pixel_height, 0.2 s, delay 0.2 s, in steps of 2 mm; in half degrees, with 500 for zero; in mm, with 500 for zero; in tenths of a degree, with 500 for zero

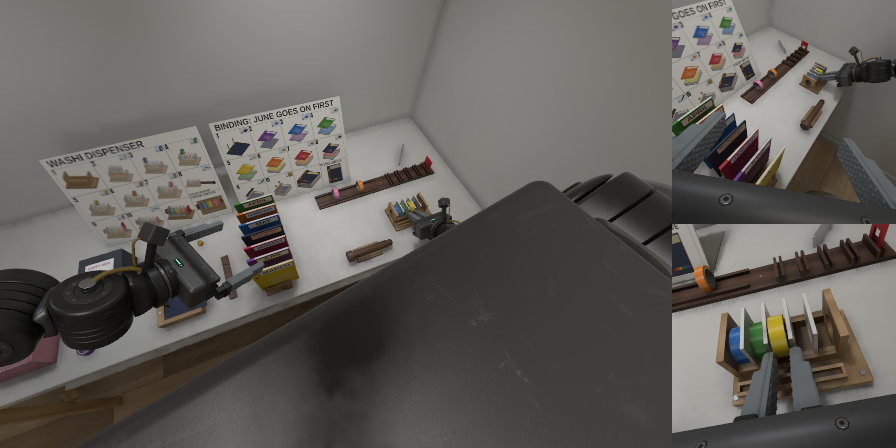R 265 756 465, -30 59 75, 93 1 36, 13. L -187 447 204, 55 53 65, 74 6 -67, 110. Base. Camera 1606, 0 87 49, 100 0 0

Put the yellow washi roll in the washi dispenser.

R413214423500500499511 L235246579 B500500500
